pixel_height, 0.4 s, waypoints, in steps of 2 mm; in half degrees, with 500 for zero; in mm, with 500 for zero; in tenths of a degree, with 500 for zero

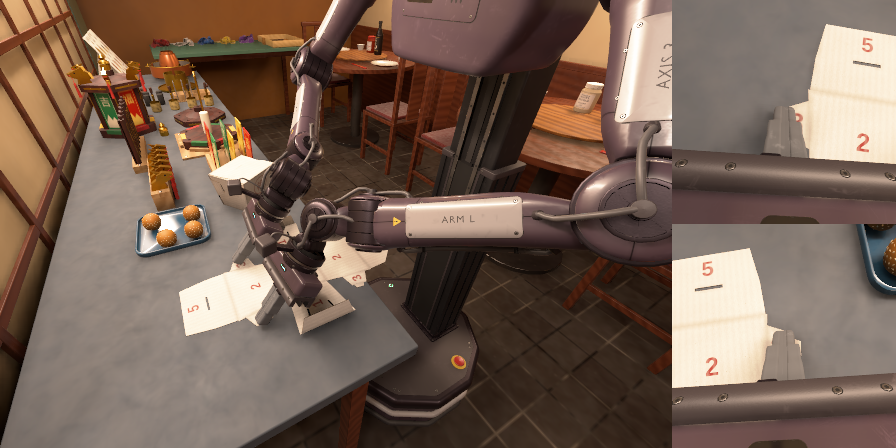R -200 460 470, -56 79 -26, -41 0 91, 0. L -119 460 322, -52 79 -33, -54 0 84, 0. Base. Camera 1237, 1 61 79, 100 -2 0

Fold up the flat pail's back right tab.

R237248388501500500501 L263316387500500499501 B500500500
